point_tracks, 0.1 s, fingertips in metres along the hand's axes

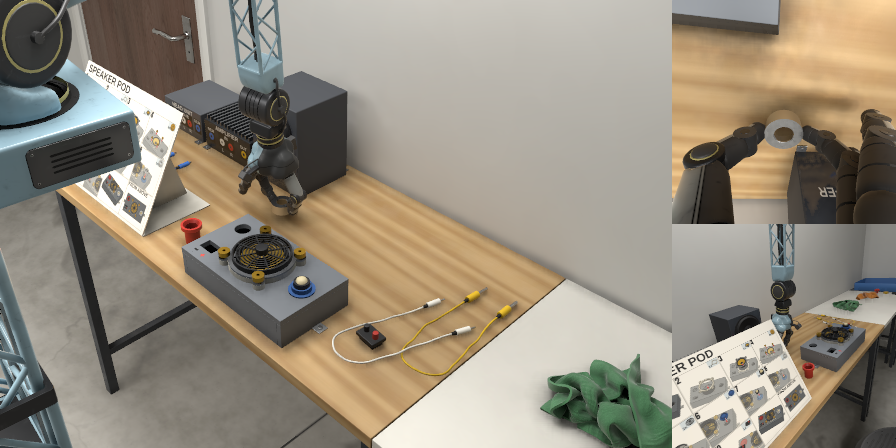R -129 -55 1725, 8 72 69, -72 -43 54, 44, tips 0 -35 175, 30 106 171, 0 32 177, -30 100 174. Base. Camera 996, 0 -82 -58
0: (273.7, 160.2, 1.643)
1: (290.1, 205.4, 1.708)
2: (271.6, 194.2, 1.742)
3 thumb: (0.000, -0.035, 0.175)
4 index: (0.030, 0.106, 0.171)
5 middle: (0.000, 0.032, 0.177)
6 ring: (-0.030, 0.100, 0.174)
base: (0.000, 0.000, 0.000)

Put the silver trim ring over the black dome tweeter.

0: (274.9, 156.5, 1.592)
1: (289.5, 202.0, 1.661)
2: (274.8, 193.0, 1.688)
3 thumb: (0.000, -0.023, 0.172)
4 index: (0.030, 0.103, 0.172)
5 middle: (0.000, 0.013, 0.172)
6 ring: (-0.030, 0.097, 0.175)
